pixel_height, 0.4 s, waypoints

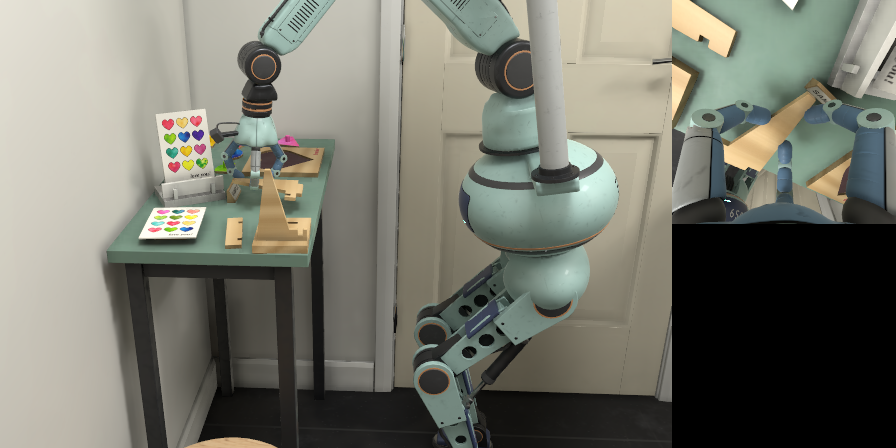R -174 540 1488, -9 100 2, -12 -3 99, 43, tips 0 -25 134, 27 17 133, -28 17 133. Camera 586, 0 39 92, 100 1 0

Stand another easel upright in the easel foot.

R212160099503482546485t500503498i500498500m500498499
